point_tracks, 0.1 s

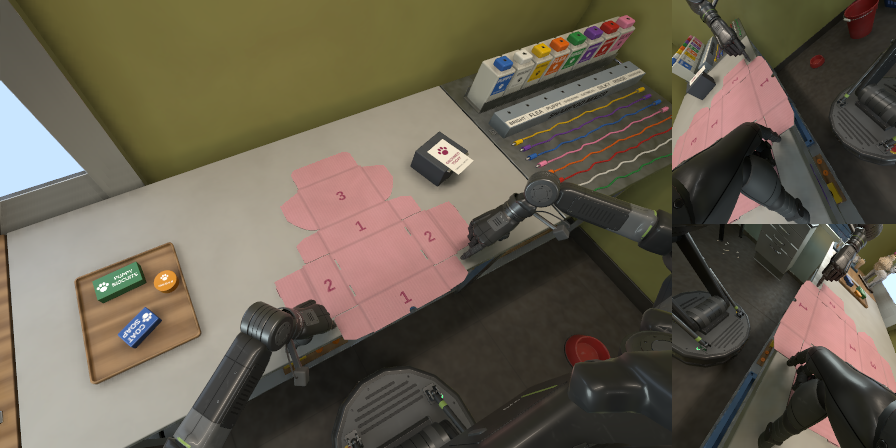R 395 63 945, 8 44 89, -90 42 -13, 72, tips 15 -12 123, 15 105 124, 6 43 74, -10 40 66, -22 39 60. L -56 262 813, -16 55 82, -85 35 -39, 72, tips 15 12 123, 15 -105 124, 6 -44 75, -10 -40 66, -21 -39 60. Base. Camera 859, 4 -49 -87
0: (495.9, 227.1, 0.838)
1: (495.4, 239.0, 0.951)
2: (466.8, 253.7, 0.939)
3: (0.015, -0.012, 0.123)
4: (0.015, 0.105, 0.124)
5: (0.006, 0.043, 0.074)
6: (-0.010, 0.040, 0.066)
7: (-0.022, 0.039, 0.060)
10: (317.0, 319.0, 0.714)
11: (293.3, 345.3, 0.795)
12: (328.0, 326.6, 0.831)
13: (0.015, 0.012, 0.123)
14: (0.015, -0.105, 0.124)
15: (0.006, -0.044, 0.075)
16: (-0.010, -0.040, 0.066)
17: (-0.021, -0.039, 0.060)
base: (0.000, 0.000, 0.000)

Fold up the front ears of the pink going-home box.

0: (493.4, 228.6, 0.838)
1: (493.2, 240.3, 0.951)
2: (464.5, 255.0, 0.939)
4: (0.015, 0.106, 0.124)
5: (0.006, 0.044, 0.074)
7: (-0.021, 0.039, 0.060)
10: (319.6, 318.1, 0.716)
11: (295.7, 344.3, 0.797)
12: (330.2, 325.7, 0.833)
14: (0.015, -0.106, 0.124)
15: (0.006, -0.044, 0.074)
17: (-0.021, -0.039, 0.059)
